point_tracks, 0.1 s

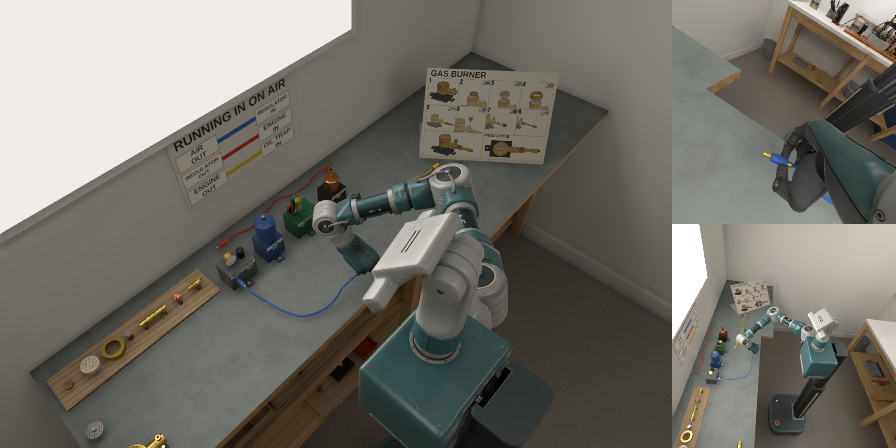R 85 115 1435, 9 45 89, 79 51 -34, 2, tips 18 34 106, 20 56 108, 7 45 62, -10 42 56, -22 42 51. Base. Camera 1227, -3 -64 -77
0: (363.3, 246.1, 1.329)
1: (361.8, 261.6, 1.439)
2: (368.0, 265.6, 1.432)
3: (0.018, 0.034, 0.106)
4: (0.020, 0.056, 0.108)
5: (0.007, 0.045, 0.062)
6: (-0.010, 0.042, 0.056)
7: (-0.022, 0.042, 0.051)
base: (0.000, 0.000, 0.000)

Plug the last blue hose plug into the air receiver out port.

0: (359.3, 247.1, 1.327)
1: (354.5, 262.6, 1.436)
2: (360.9, 265.9, 1.432)
3: (0.019, 0.042, 0.103)
4: (0.020, 0.049, 0.104)
7: (-0.021, 0.041, 0.051)
